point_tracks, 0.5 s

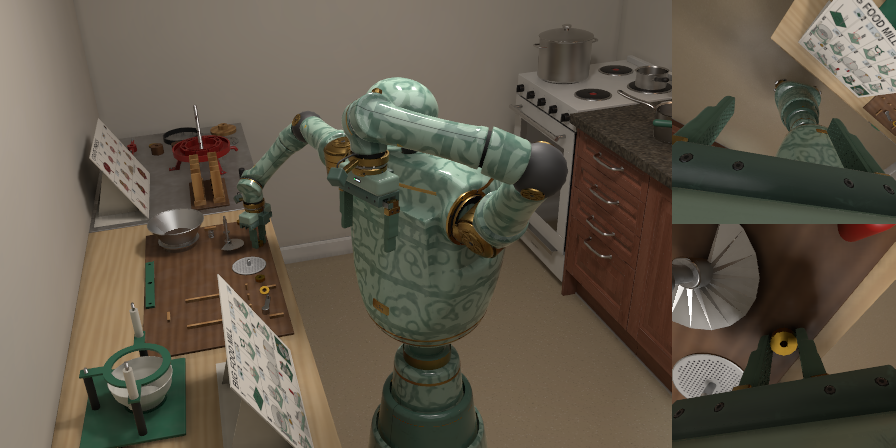R -251 59 2365, 6 88 47, 53 -43 73, 29. L 57 15 1294, 1 90 43, -60 -34 72, 110. Base. Camera 1168, -6 -88 -47
0: (253.7, 208.2, 2.309)
1: (253.3, 244.4, 2.348)
2: (262.5, 237.7, 2.383)
10: (367.5, 168.4, 1.242)
11: (344.6, 218.8, 1.341)
12: (390.5, 244.6, 1.247)
base: (0.000, 0.000, 0.000)

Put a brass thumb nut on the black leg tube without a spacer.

0: (253.3, 204.9, 2.304)
1: (255.6, 239.2, 2.353)
2: (259.4, 236.5, 2.367)
10: (367.2, 168.3, 1.242)
11: (344.4, 218.8, 1.341)
12: (390.3, 244.5, 1.247)
